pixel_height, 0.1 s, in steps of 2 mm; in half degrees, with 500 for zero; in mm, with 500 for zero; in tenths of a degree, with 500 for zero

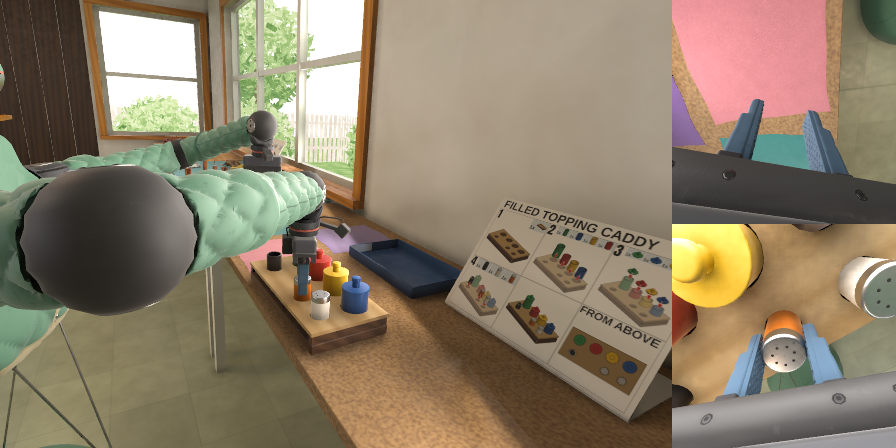R -56 374 768, 0 100 0, 13 0 -99, 38. L -215 266 1161, 0 100 0, -99 0 -13, 40. Base. Camera 1235, 1 29 96, 100 -5 0

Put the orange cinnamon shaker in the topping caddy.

R301284430500500500520 L262194484
